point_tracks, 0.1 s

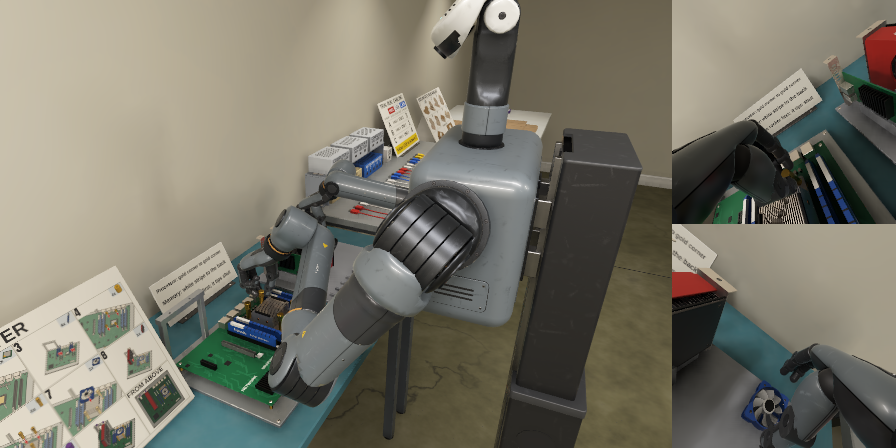R -83 16 1481, 0 91 42, -89 -19 41, 76, tips 17 0 123, 28 93 125, 6 93 125, -13 41 67. L -179 158 1122, 1 91 43, 94 14 -32, 9, tips 17 -32 124, 25 -58 125, 6 -57 125, -13 -40 67. Base. Camera 702, 0 -90 -43
0: (307.8, 192.7, 1.430)
1: (322.1, 231.1, 1.461)
2: (295.7, 225.2, 1.500)
3: (0.017, 0.000, 0.123)
4: (0.028, 0.093, 0.125)
5: (0.006, 0.093, 0.125)
6: (-0.013, 0.041, 0.067)
10: (256.5, 244.4, 1.071)
11: (265.7, 289.9, 1.117)
12: (255.0, 287.7, 1.127)
13: (0.017, -0.032, 0.124)
14: (0.025, -0.058, 0.125)
15: (0.006, -0.057, 0.125)
16: (-0.013, -0.040, 0.067)
base: (0.000, 0.000, 0.000)

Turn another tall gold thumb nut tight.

0: (307.7, 192.7, 1.430)
1: (322.1, 231.1, 1.461)
2: (295.7, 225.2, 1.500)
3: (0.016, 0.000, 0.124)
10: (256.8, 244.5, 1.071)
11: (263.8, 290.1, 1.117)
12: (257.3, 287.7, 1.126)
13: (0.017, -0.042, 0.122)
14: (0.025, -0.055, 0.124)
15: (0.006, -0.054, 0.124)
16: (-0.013, -0.040, 0.066)
